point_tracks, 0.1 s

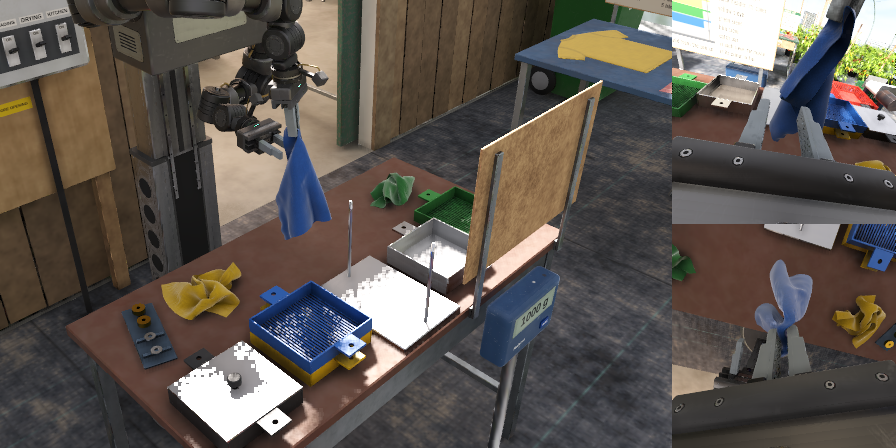R -96 -215 1608, 7 84 53, -28 53 -80, 10. L -127 -180 1742, 71 47 -52, -70 39 -60, 33. Base. Camera 1049, 1 -83 -55
0: (287.1, 78.5, 1.544)
1: (295.0, 125.9, 1.619)
2: (290.8, 131.4, 1.596)
10: (252.2, 130.5, 1.805)
11: (275.7, 153.7, 1.726)
12: (291.7, 146.7, 1.758)
base: (0.000, 0.000, 0.000)

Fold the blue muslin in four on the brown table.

0: (287.1, 78.4, 1.544)
1: (294.7, 126.3, 1.618)
2: (291.0, 131.0, 1.597)
10: (252.1, 130.7, 1.802)
11: (276.0, 154.2, 1.724)
12: (291.9, 147.0, 1.757)
base: (0.000, 0.000, -0.001)
